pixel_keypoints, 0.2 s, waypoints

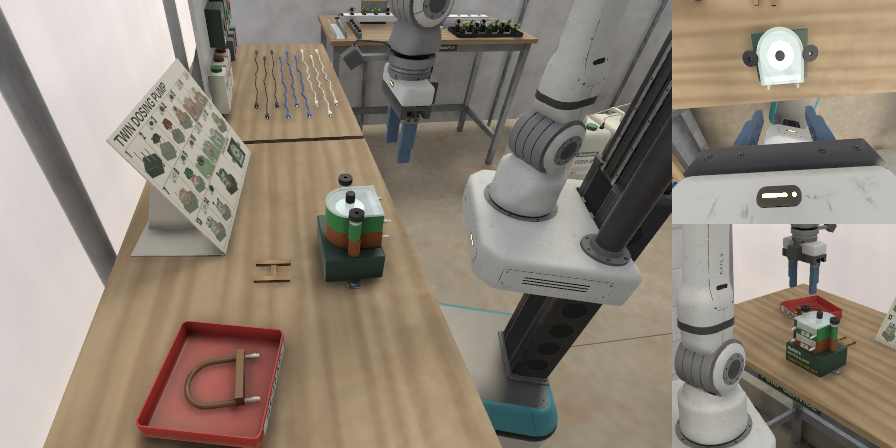R 105 -135 661, -4 76 65, -16 -65 75, 60. Base. Camera 575, 3 -77 -64

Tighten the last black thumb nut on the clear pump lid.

done
